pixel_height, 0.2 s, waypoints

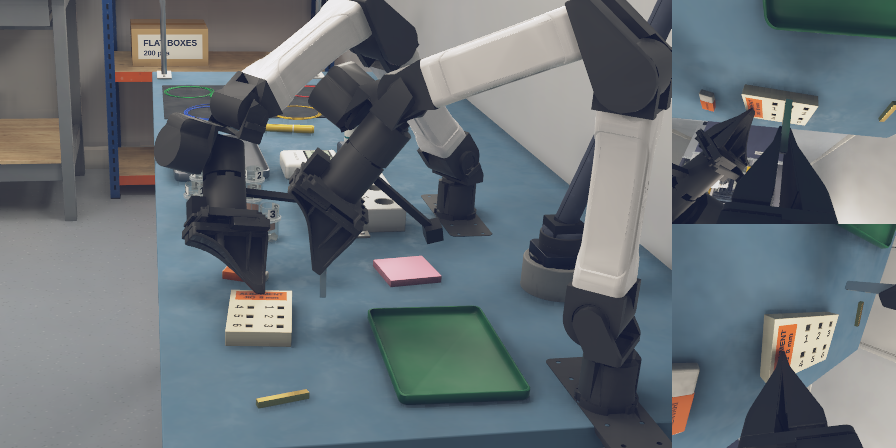R -79 546 1200, 9 78 -62, 35 -61 -71, 0. L 1 489 1143, -58 81 -1, -1 -1 -100, 7. Camera 578, 1 36 93, 100 -4 0

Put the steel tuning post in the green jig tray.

R259284031500500500501 L360266090500505500493
